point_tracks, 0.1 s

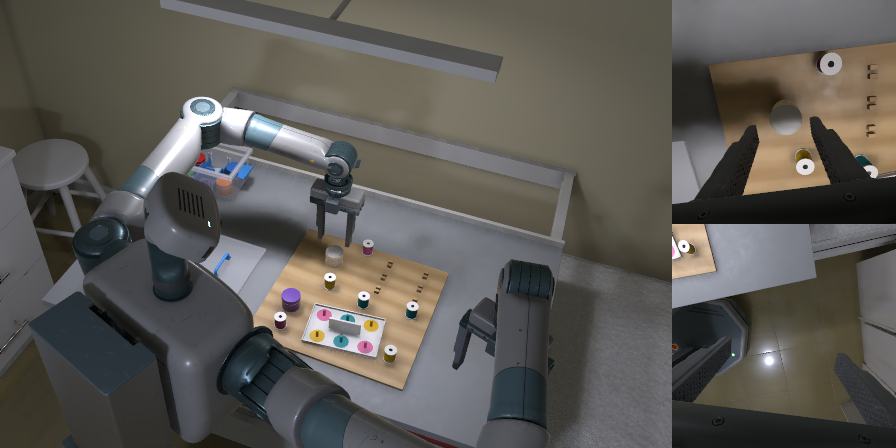R 275 280 1274, -5 72 69, 77 47 -44, 128. L -3 34 1889, -5 72 69, 94 27 -22, 64. Base. Camera 1431, 4 -72 -69
0: (505.4, 340.2, 1.191)
1: (455.8, 358.7, 1.306)
2: (528.2, 406.3, 1.241)
10: (336.0, 202.1, 1.806)
11: (348.9, 240.6, 1.880)
12: (318.6, 231.7, 1.898)
base: (0.000, 0.000, 0.000)

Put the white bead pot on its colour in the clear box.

0: (504.9, 339.9, 1.191)
1: (455.4, 358.4, 1.306)
2: (527.8, 406.0, 1.241)
10: (337.1, 203.1, 1.805)
11: (350.3, 241.6, 1.878)
12: (320.0, 232.9, 1.897)
